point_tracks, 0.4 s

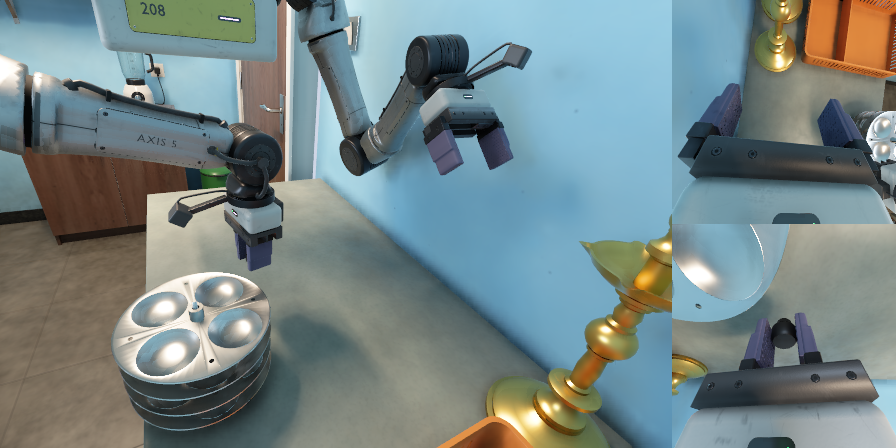R -137 52 526, -9 87 48, -63 -42 65, 28. L 203 -94 462, 27 94 -21, -89 15 -44, 94. Camera 448, 9 -87 -48
0: (249.7, 187.5, 0.468)
1: (259.9, 261.2, 0.511)
2: (246.5, 247.3, 0.542)
10: (446.3, 88.6, 0.487)
11: (445.5, 161.3, 0.437)
12: (499.7, 156.2, 0.487)

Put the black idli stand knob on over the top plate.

0: (224.9, 178.4, 0.405)
1: (238.4, 255.9, 0.463)
2: (224.9, 254.4, 0.463)
10: (446.3, 88.6, 0.487)
11: (445.5, 161.3, 0.437)
12: (499.7, 156.3, 0.487)
